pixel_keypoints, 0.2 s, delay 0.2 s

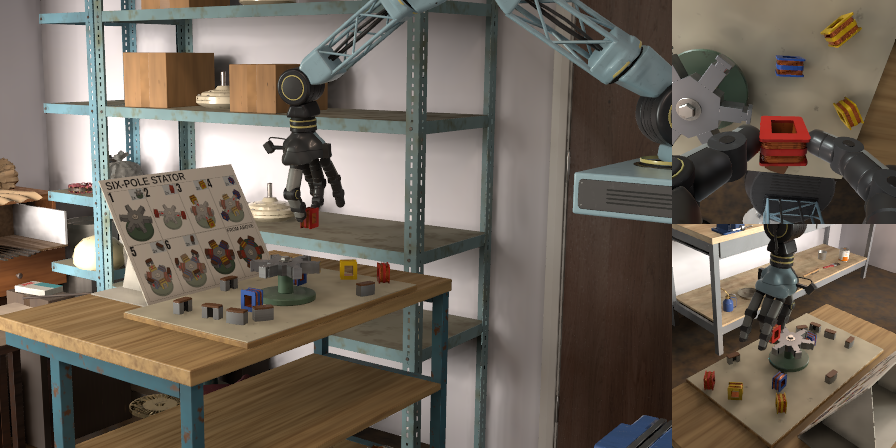R -64 -35 2146, 4 97 26, 49 -25 84, 34, tips 0 -29 175, 30 98 175, 0 27 177, -30 98 175. Camera 1385, 0 -98 -17

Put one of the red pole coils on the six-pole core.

R444404453445488457442482453t500520493i500498501m500470488r500498501
